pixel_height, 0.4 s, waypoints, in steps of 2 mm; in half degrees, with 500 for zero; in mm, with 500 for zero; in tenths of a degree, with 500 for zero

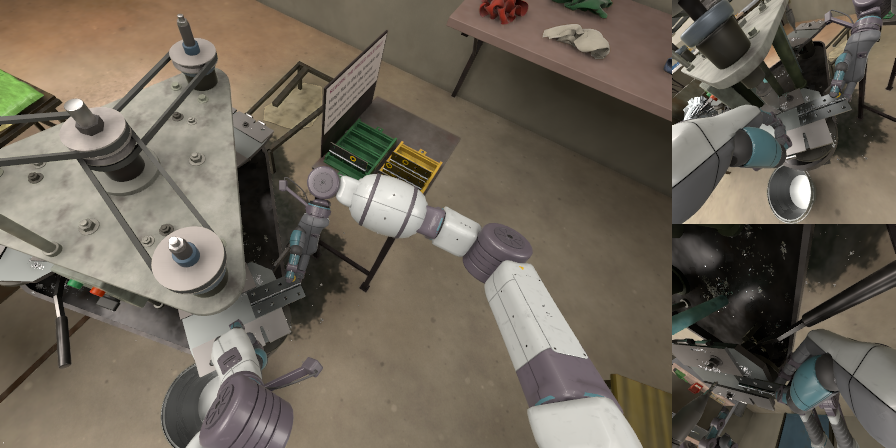R -56 741 241, -24 -6 -97, -2 100 -5, 0, tips 22 48 152, 30 65 154, 6 66 153. L -113 679 41, 9 99 -10, 66 -13 -74, 0, tips 45 -96 117, 40 -136 149, 7 -50 80. Base. Camera 1461, 7 88 47, 100 -8 0

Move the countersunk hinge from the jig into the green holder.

R323254397542522497500t502516494i499490496m500496497 L252363391t500501500i499500500m500500500 B500500500
